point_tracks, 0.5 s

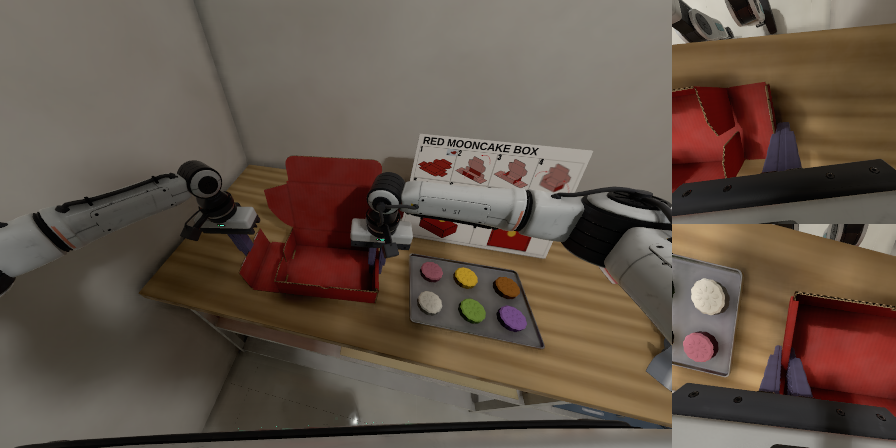R 106 118 604, 5 68 74, -99 -6 12, 9. L -235 86 625, 11 67 74, -99 -2 16, 0. Base. Head -2 48. Camera 1357, 0 -67 -74
0: (378.4, 239.0, 0.516)
1: (379.8, 267.2, 0.602)
2: (368.7, 266.3, 0.606)
10: (231.3, 225.4, 0.537)
11: (247.3, 253.5, 0.627)
12: (254.0, 253.8, 0.624)
base: (0.000, 0.000, 0.000)
head: (-0.031, 0.838)

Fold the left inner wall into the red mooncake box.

0: (375.8, 239.9, 0.520)
1: (378.3, 267.8, 0.606)
2: (369.1, 267.3, 0.609)
10: (242.9, 232.4, 0.554)
11: (252.6, 259.0, 0.643)
12: (259.5, 259.7, 0.641)
